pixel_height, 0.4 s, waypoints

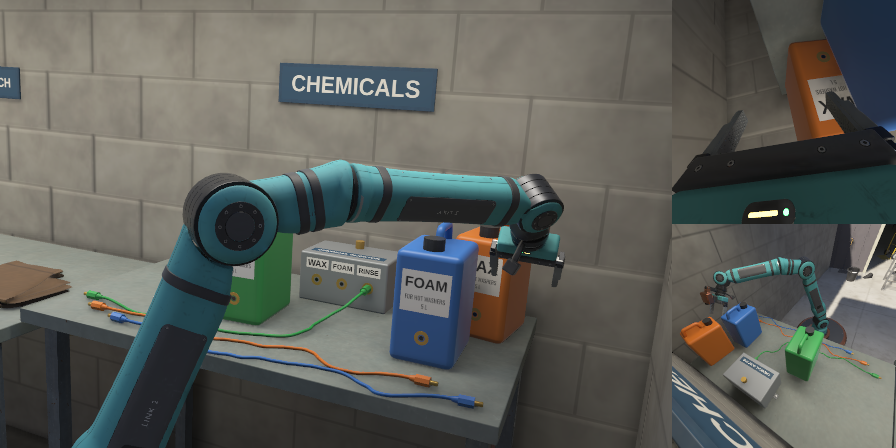R 408 333 1239, 21 76 62, -93 -4 36, 110. Camera 520, 1 20 98, 100 -6 0

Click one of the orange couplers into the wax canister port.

R512327075497503496500
